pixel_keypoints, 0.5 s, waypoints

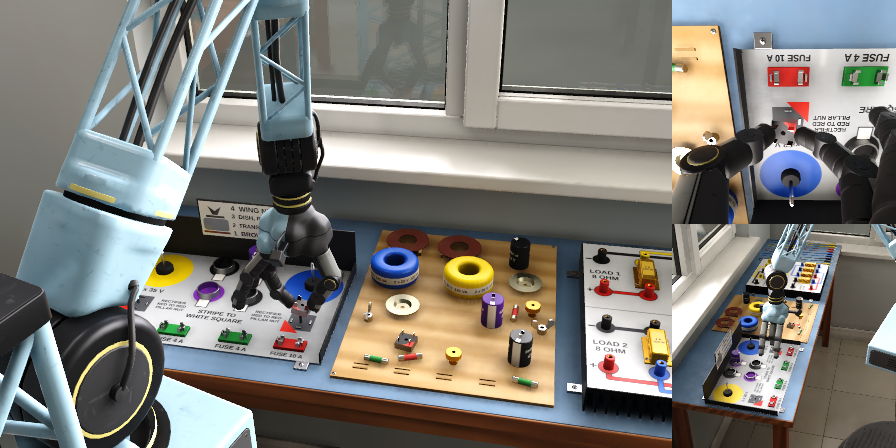R -57 122 1318, 5 86 51, -95 -11 28, 21, tips 0 -22 176, 30 99 174, 0 22 177, -30 100 174. Base. Camera 841, -4 -85 -52

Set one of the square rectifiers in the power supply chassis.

R453517504468611505453609502t500504499i500501500m500495498r500500500 B500500500
